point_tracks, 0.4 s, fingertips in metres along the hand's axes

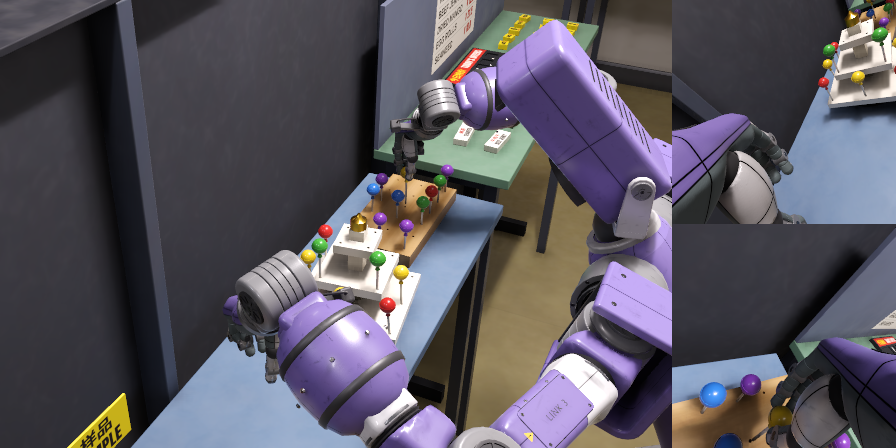R 144 -110 1725, -1 83 55, -25 -54 81, 18, tips 15 30 125, 24 63 126, 6 64 125, -10 41 58. L -96 178 1109, -1 83 55, 40 51 -76, 42, tips 15 -18 124, 24 -75 126, 6 -75 126, -10 -41 66. Camera 980, 2 -83 -55
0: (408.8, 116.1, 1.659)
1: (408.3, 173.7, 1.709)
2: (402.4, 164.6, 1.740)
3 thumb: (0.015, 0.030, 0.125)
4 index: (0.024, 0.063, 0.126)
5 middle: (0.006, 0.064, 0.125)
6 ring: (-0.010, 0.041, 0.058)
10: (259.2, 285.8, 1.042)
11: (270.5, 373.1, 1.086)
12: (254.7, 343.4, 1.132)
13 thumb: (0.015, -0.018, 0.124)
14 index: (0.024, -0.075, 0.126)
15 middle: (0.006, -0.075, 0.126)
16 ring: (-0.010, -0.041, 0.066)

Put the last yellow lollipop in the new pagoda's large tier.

0: (383.2, 92.9, 1.585)
1: (383.5, 151.7, 1.642)
2: (377.5, 146.6, 1.659)
3 thumb: (0.016, 0.041, 0.122)
4 index: (0.023, 0.056, 0.124)
5 middle: (0.006, 0.060, 0.123)
6 ring: (-0.010, 0.042, 0.057)
10: (259.1, 286.0, 1.042)
11: (270.5, 373.3, 1.085)
12: (254.6, 343.4, 1.132)
14 index: (0.024, -0.076, 0.126)
16 ring: (-0.010, -0.041, 0.065)
